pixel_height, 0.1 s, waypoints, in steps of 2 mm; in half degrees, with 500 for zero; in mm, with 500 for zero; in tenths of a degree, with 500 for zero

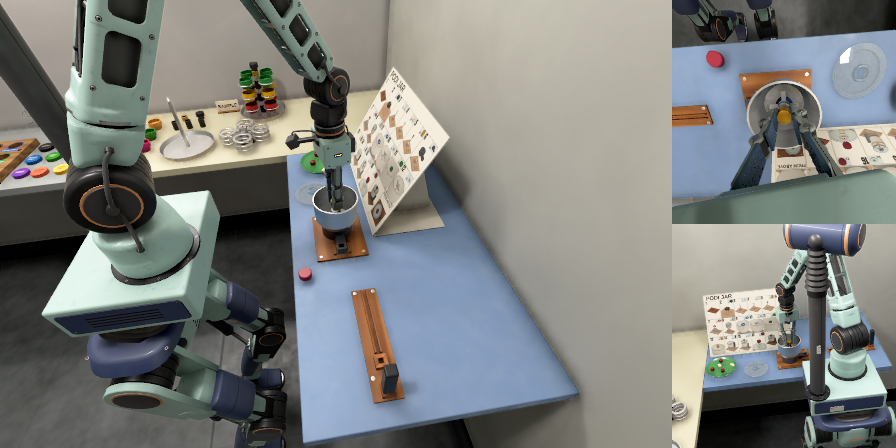R -29 512 611, 0 100 0, -33 0 94, 24. Base. Camera 1435, -4 70 71, 100 5 0

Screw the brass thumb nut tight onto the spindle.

R334197462500545500489 B501499500
